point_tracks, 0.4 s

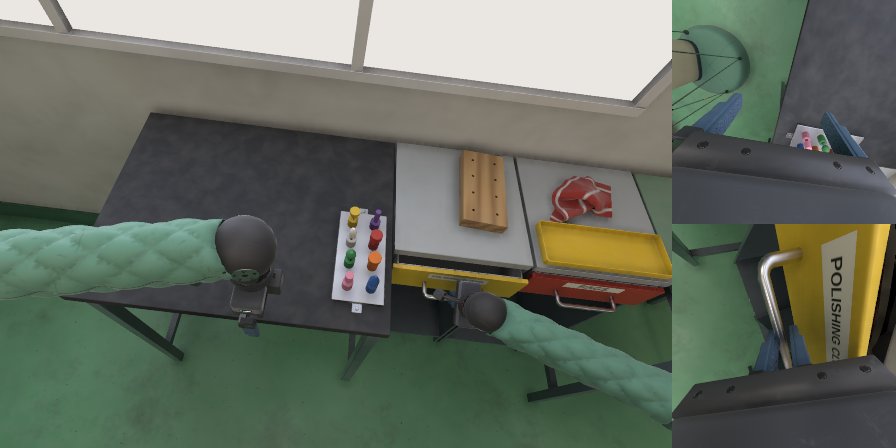R 324 205 1029, -3 5 100, 11 -99 6, 17. L -139 138 686, -7 51 86, 9 -85 51, 110. Base. Camera 1709, 7 -51 -86
0: (469.5, 304.5, 0.909)
1: (452.1, 304.1, 1.028)
2: (453.4, 290.7, 1.030)
10: (251.4, 272.3, 0.583)
11: (265.7, 265.9, 0.720)
12: (251.9, 333.7, 0.653)
base: (0.000, 0.000, 0.000)

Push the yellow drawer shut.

0: (469.4, 302.7, 0.911)
1: (452.0, 302.2, 1.030)
2: (453.3, 289.2, 1.031)
10: (251.3, 272.3, 0.583)
11: (265.7, 265.9, 0.720)
12: (251.8, 333.7, 0.653)
